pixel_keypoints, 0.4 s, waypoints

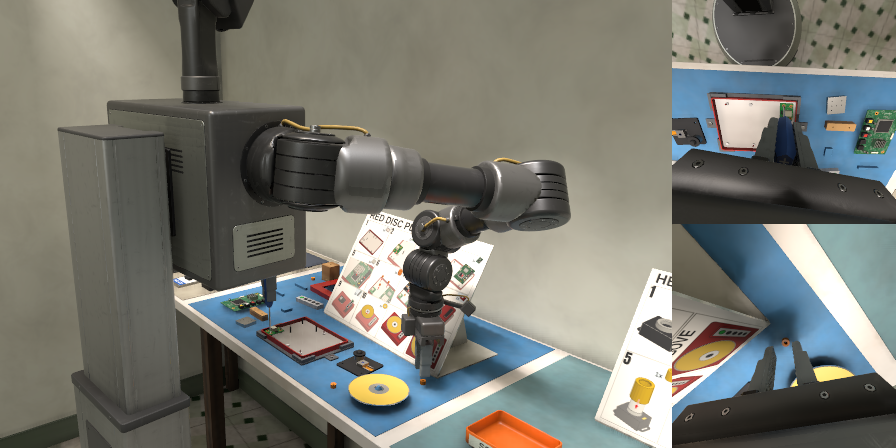R 177 291 1217, -1 97 25, 14 25 -96, 24. L -156 164 1397, 0 97 25, -46 -22 86, 19. Base. Camera 622, 1 -97 -25

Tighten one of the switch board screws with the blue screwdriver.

R588630500 L432529499430601491437603508
